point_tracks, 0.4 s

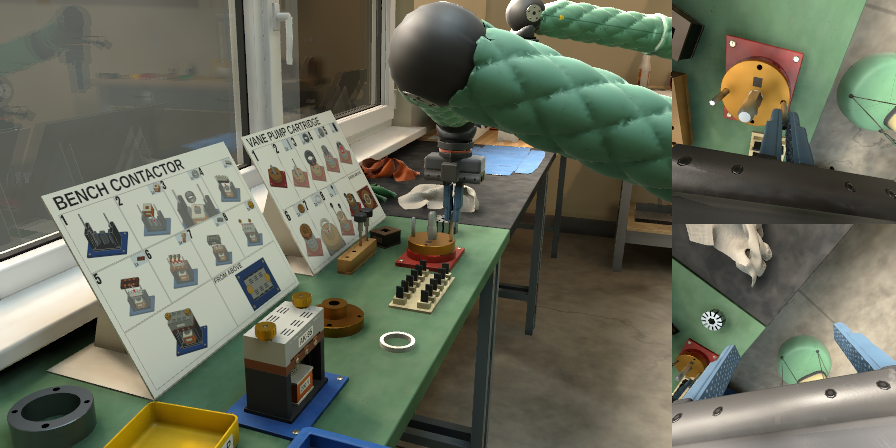R 441 -289 1543, 1 96 30, 87 -15 47, 110. L 235 -18 1291, 1 95 30, 91 12 -39, 6. Camera 474, -1 -95 -30
0: (521.5, 51.8, 1.508)
1: (497.4, 105.0, 1.513)
2: (537.1, 101.6, 1.574)
10: (454.2, 155.2, 1.255)
11: (457.9, 214.6, 1.285)
12: (445.0, 213.1, 1.296)

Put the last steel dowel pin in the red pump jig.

0: (521.5, 51.8, 1.508)
1: (497.4, 105.1, 1.513)
2: (537.1, 101.6, 1.574)
10: (453.7, 159.6, 1.257)
11: (455.9, 218.5, 1.289)
12: (446.0, 217.4, 1.297)
